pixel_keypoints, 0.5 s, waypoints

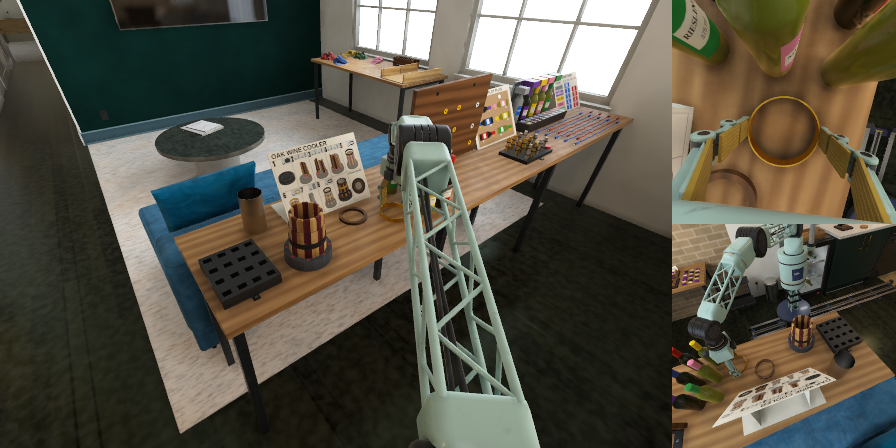R 251 -62 1419, 4 79 62, 63 46 -63, 124. Base. Camera 810, 0 -80 -59

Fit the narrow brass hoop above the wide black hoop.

R555429467542457467565476470 B500500500
